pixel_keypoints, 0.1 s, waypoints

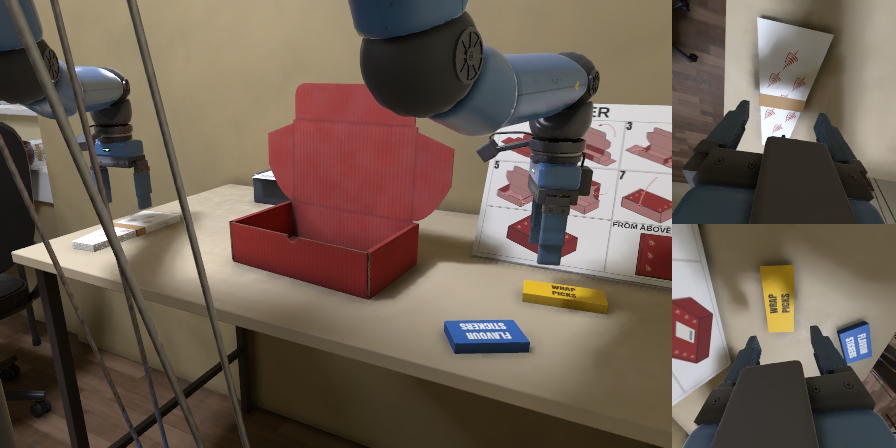R 297 31 695, 2 95 31, -23 30 -92, 72. L -434 -49 1000, 1 95 30, 93 10 -35, 94. Base. Camera 325, 0 -95 -30

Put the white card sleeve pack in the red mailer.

R745424498731532495735566499 L279378500310469501267461500 B500500500
